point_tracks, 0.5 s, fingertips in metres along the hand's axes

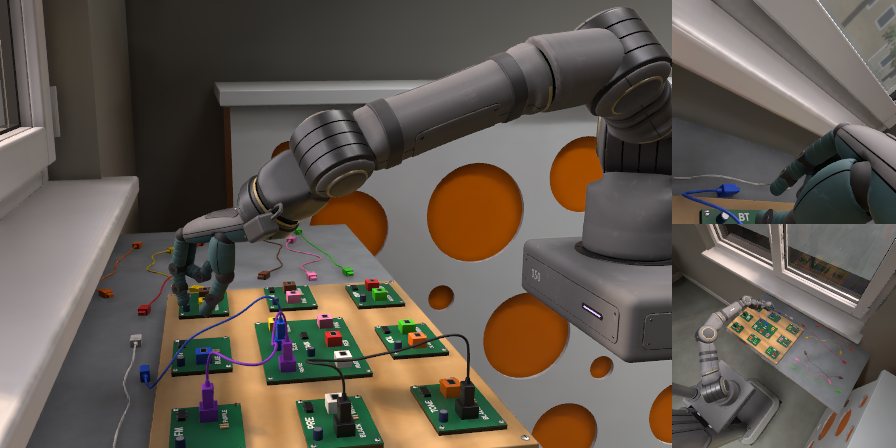R -143 78 761, -24 93 28, -84 -34 42, 7, tips 12 26 104, 14 53 106, 5 37 62. Base. Camera 1133, -1 -98 -22
0: (217.0, 187.8, 0.727)
1: (204.5, 304.5, 0.755)
2: (184.3, 294.4, 0.766)
3 thumb: (0.012, 0.026, 0.104)
4 index: (0.014, 0.053, 0.106)
5 middle: (0.005, 0.037, 0.062)
base: (0.000, 0.000, 0.000)

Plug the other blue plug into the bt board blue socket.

0: (198.6, 231.1, 0.694)
1: (193.9, 342.4, 0.741)
2: (171.8, 331.6, 0.749)
3 thumb: (0.012, 0.026, 0.105)
